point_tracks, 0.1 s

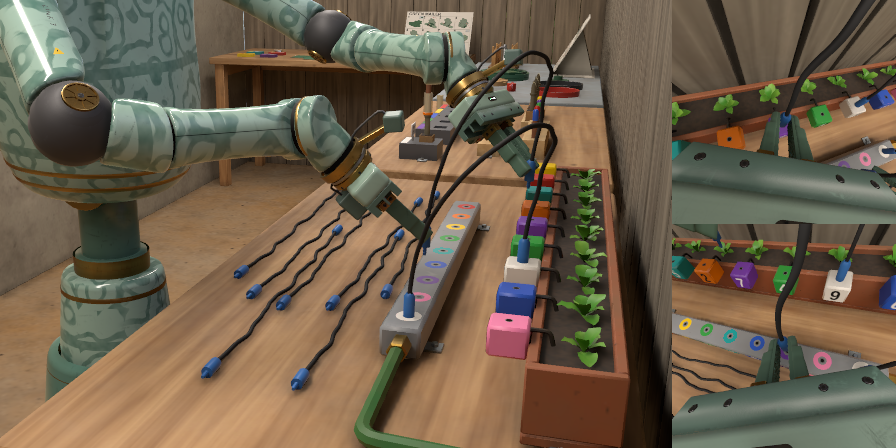R 112 8 1100, 73 62 29, 16 25 -95, 12. L 274 -84 1183, 54 80 -26, -68 23 -70, 12. Base. Camera 439, 0 -96 -29
0: (354.3, 171.5, 1.065)
1: (415.2, 225.8, 1.116)
2: (421.6, 232.0, 1.085)
10: (475.8, 101.5, 1.214)
11: (518.4, 166.7, 1.171)
12: (530.0, 162.7, 1.194)
base: (0.000, 0.000, 0.000)

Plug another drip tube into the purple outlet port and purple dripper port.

0: (352.3, 189.1, 1.074)
1: (416.7, 240.6, 1.118)
2: (420.3, 245.0, 1.098)
10: (475.2, 122.7, 1.219)
11: (522.6, 185.1, 1.177)
12: (529.5, 182.6, 1.192)
